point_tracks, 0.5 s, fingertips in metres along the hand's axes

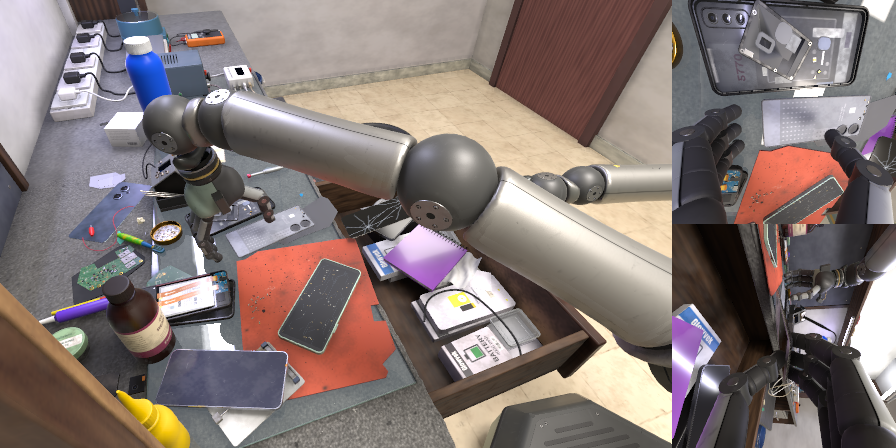R 164 -42 728, -99 8 7, -10 -71 -69, 0, tips 0 -6 145, 23 12 144, 0 10 144, -23 6 147. L -173 13 675, 17 62 77, 85 -49 20, 97, tips 0 57 145, 23 -56 147, 0 -57 146, -23 -55 147. Camera 514, 2 -72 -70
0: (481.8, 196.6, 0.720)
1: (418.8, 205.5, 0.735)
2: (419.3, 197.8, 0.722)
3 thumb: (0.000, -0.006, 0.145)
4 index: (0.023, 0.012, 0.144)
5 middle: (0.000, 0.010, 0.144)
6 ring: (-0.023, 0.006, 0.147)
10: (210.5, 183.8, 0.583)
11: (267.6, 214.3, 0.687)
12: (209.4, 246.3, 0.663)
13 thumb: (0.000, 0.057, 0.145)
14 index: (0.023, -0.056, 0.147)
15 middle: (0.000, -0.057, 0.146)
16 ring: (-0.023, -0.055, 0.147)

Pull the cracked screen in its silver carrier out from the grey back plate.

0: (491.0, 201.4, 0.698)
1: (425.5, 208.1, 0.715)
2: (426.4, 200.0, 0.701)
3 thumb: (0.000, 0.011, 0.136)
4 index: (0.023, 0.002, 0.139)
5 middle: (0.000, 0.006, 0.142)
6 ring: (-0.023, -0.010, 0.139)
10: (217.1, 172.6, 0.576)
11: (277.1, 202.6, 0.683)
12: (210.0, 240.0, 0.653)
13 thumb: (0.000, 0.067, 0.145)
14 index: (0.023, -0.067, 0.147)
15 middle: (0.000, -0.068, 0.146)
16 ring: (-0.023, -0.066, 0.146)
